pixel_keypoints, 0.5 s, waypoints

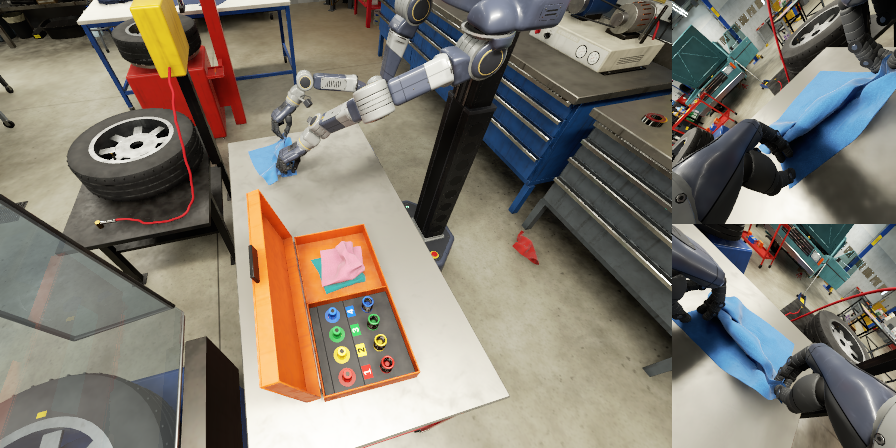R -223 -382 1304, -3 64 77, -91 31 -29, 0, tips 17 43 123, 23 57 125, 7 55 125, -10 43 56, -22 42 51. L -185 -215 1213, -9 64 76, 99 -3 15, 14, tips 15 -33 124, 24 -61 125, 7 -62 125, -10 -40 66, -21 -39 59. Base. Camera 817, -1 -63 -77

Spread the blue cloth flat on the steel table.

R444327500t501520491i498488495m499489495r500500500l501499501 L452382504459420505448420503t501501500i500500500m500500500r500500500l500500500 B500500500
